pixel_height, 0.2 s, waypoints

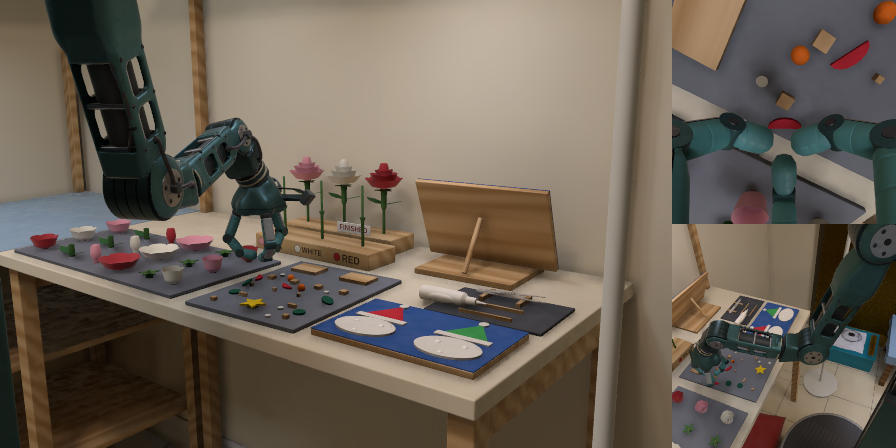R -145 345 1276, 0 100 0, -59 0 -81, 15, tips 0 -18 135, 13 7 134, -13 7 134. Base. Camera 387, 0 21 98, 100 2 0

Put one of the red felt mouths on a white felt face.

R260271022500502500507t500498502i504502502m496502502 B500500500
